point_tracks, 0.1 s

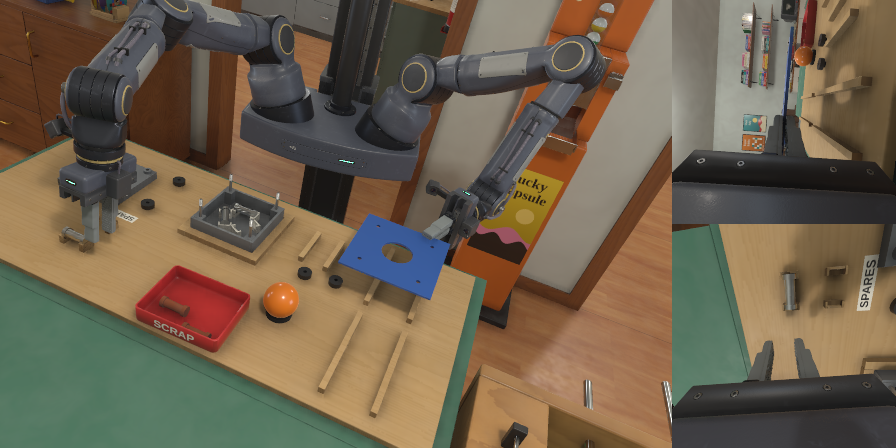R -379 8 815, -22 85 49, 34 -40 85, 26. L 172 23 934, -65 35 -67, -18 79 59, 4. Base. Camera 634, 18 -79 -59
0: (99.1, 160.7, 0.756)
1: (88.7, 234.2, 0.795)
2: (109.8, 222.4, 0.834)
10: (459.6, 213.4, 1.015)
11: (426.1, 240.3, 0.941)
12: (429.8, 230.5, 0.927)
base: (0.000, 0.000, 0.000)

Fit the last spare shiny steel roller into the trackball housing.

0: (72.9, 156.7, 0.766)
1: (67.4, 227.9, 0.813)
2: (90.6, 213.9, 0.853)
10: (459.4, 213.4, 1.015)
11: (426.3, 239.4, 0.940)
12: (429.4, 231.0, 0.928)
